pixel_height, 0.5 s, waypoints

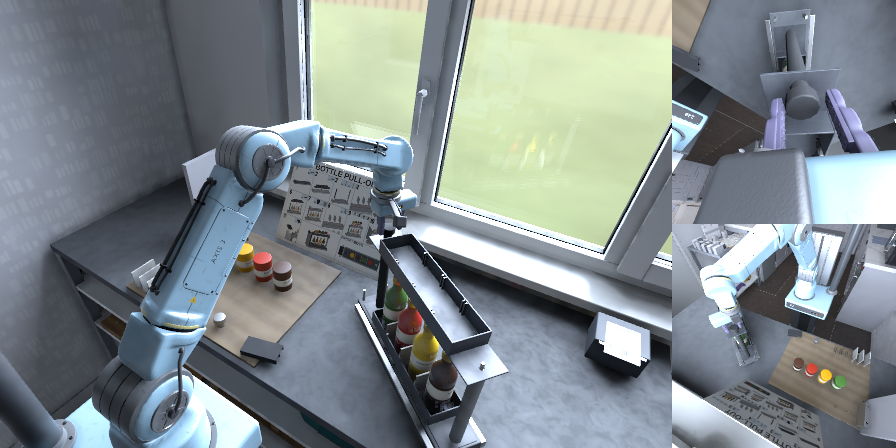R 121 574 777, 0 100 0, 89 0 45, 42. Base. Camera 886, 1 58 81, 100 -1 0

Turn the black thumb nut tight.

R387230311501401501500 B500500500
